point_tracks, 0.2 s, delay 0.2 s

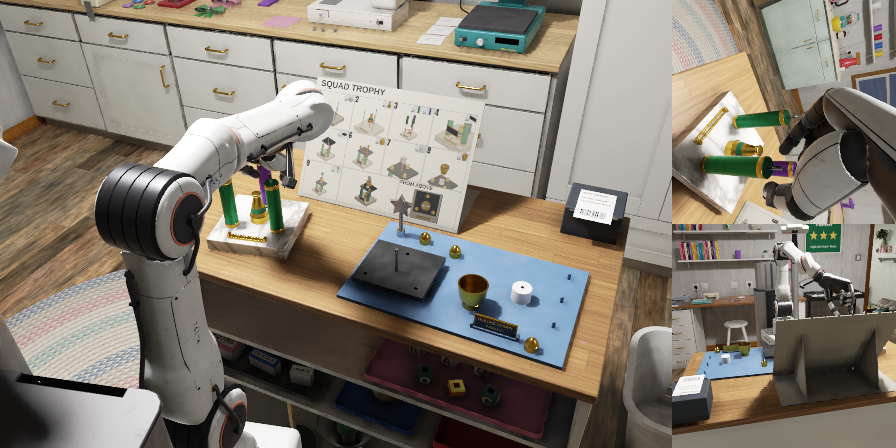R -144 -107 1305, 17 32 93, -97 -13 22, 26, tips 21 34 177, 22 100 179, 9 62 105, -14 57 94, -30 56 84. Base. Camera 1650, -5 -80 -59
0: (250.8, 148.7, 1.194)
1: (277.8, 174.1, 1.300)
2: (257.7, 171.8, 1.311)
3: (0.021, 0.034, 0.177)
4: (0.022, 0.100, 0.179)
5: (0.009, 0.062, 0.105)
6: (-0.014, 0.057, 0.094)
7: (-0.030, 0.056, 0.084)
base: (0.000, 0.000, 0.000)

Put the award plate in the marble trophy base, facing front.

0: (251.0, 148.6, 1.194)
1: (280.3, 174.4, 1.300)
2: (255.5, 171.5, 1.312)
3: (0.021, 0.021, 0.179)
4: (0.022, 0.114, 0.181)
5: (0.008, 0.063, 0.122)
